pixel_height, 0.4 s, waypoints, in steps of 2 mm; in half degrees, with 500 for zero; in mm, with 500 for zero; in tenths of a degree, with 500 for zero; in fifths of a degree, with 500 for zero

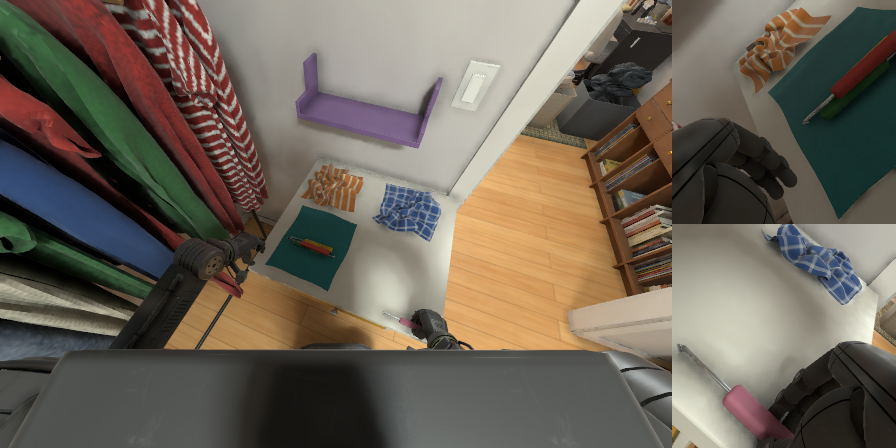R 228 665 96, -13 99 4, 26 0 96, 11, tips 13 26 105, 17 50 105, 3 49 105, -10 47 103, -23 46 92. L -222 604 273, 0 100 0, -38 1 -93, 29, tips 12 -18 105, 18 -60 105, 3 -60 105, -11 -60 102, -23 -62 92. Base. Head 0 57. Camera 1498, 1 84 54, 100 -2 0

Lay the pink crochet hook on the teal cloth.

R415324419500500500489t501515495i500490497m500498499r500497499l500500500 L255255447500500500501t500500500i500500500m500501500r500500500l500500500 B500500500
